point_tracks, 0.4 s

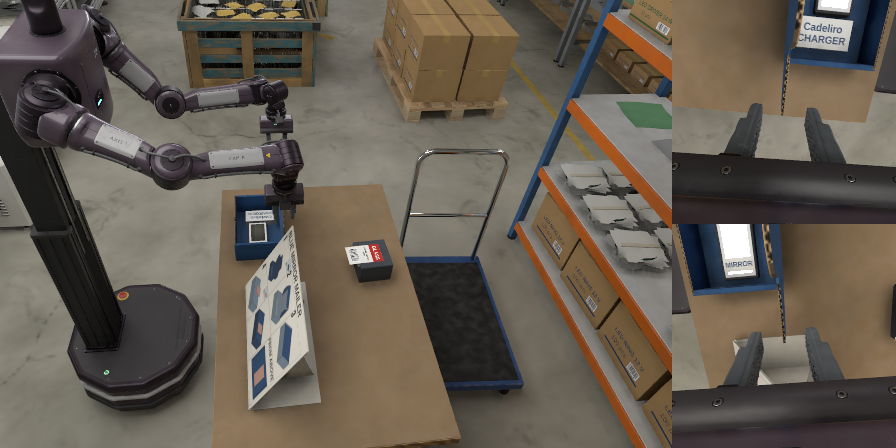R -158 -28 1524, -9 60 79, 99 -6 15, 40. L -207 -260 1758, -4 82 58, -99 6 -15, 40. Base. Camera 1288, 6 -72 -69
0: (283.2, 187.9, 1.429)
1: (273.1, 214.5, 1.519)
2: (292.9, 213.4, 1.529)
10: (275.1, 116.7, 1.689)
11: (267.4, 149.1, 1.754)
12: (284.7, 148.6, 1.763)
base: (0.000, 0.000, 0.000)

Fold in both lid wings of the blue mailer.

0: (282.8, 189.3, 1.432)
1: (272.8, 215.8, 1.522)
2: (292.5, 214.7, 1.531)
10: (275.2, 118.1, 1.691)
11: (267.5, 150.5, 1.756)
12: (284.7, 149.9, 1.765)
